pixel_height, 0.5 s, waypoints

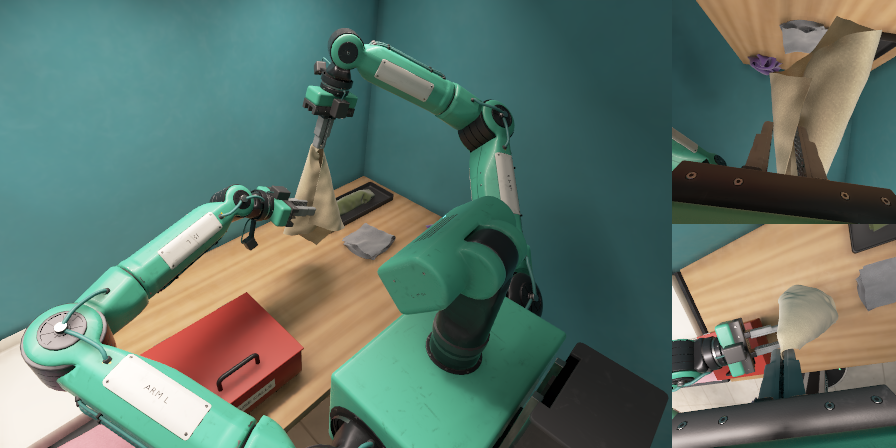R -24 404 839, -25 96 -9, 78 25 57, 2. L -54 558 793, 71 42 57, -62 -1 78, 25. Base. Camera 841, 2 61 79, 100 -3 0

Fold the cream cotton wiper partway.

R319141437500500500501 L317199287 B500500500
